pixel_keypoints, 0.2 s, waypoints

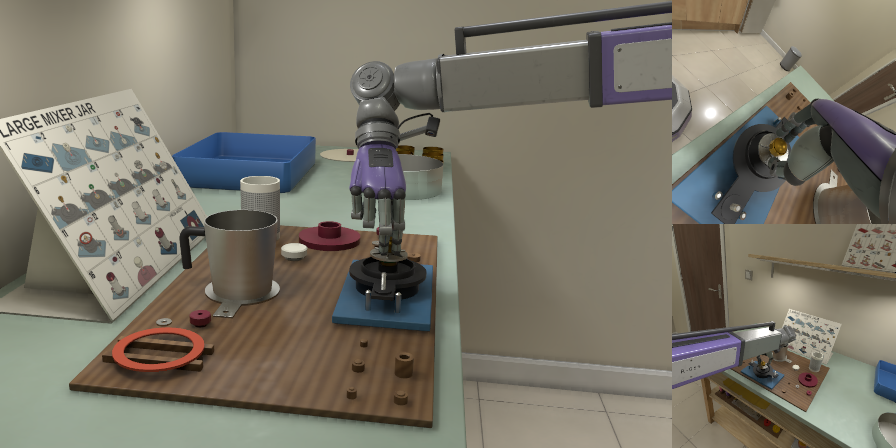R 75 23 973, -1 96 30, 1 30 -96, 34, tips 15 23 122, 24 72 123, 6 72 123, -9 31 78, -18 33 70. Base. Camera 406, 2 -95 -30

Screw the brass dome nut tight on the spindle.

R554398500551513496553528504t500505500i500494500m500496500r500500499l500500501 B500500500
